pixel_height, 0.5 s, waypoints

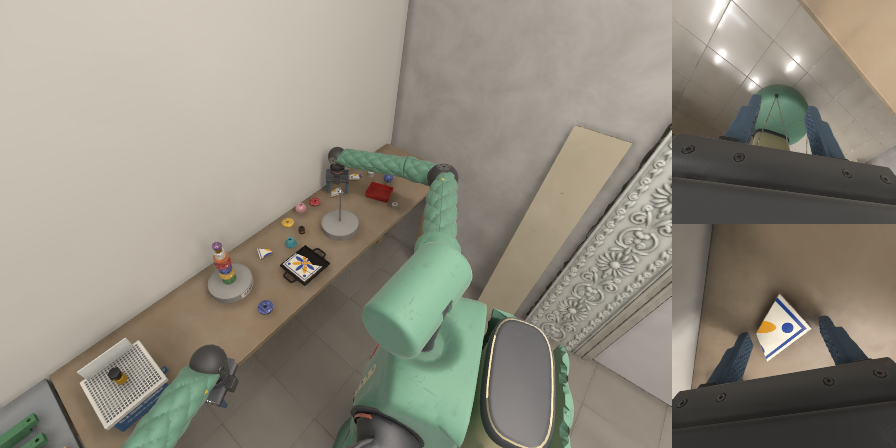R 2 1120 1339, 0 100 0, 100 0 -8, 79. L -316 1043 347, 0 100 0, 24 0 97, 52. Base. Camera 1139, 0 71 70, 100 1 0

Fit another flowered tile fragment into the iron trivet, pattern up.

R337190019500500500477 L227392096 B500500500
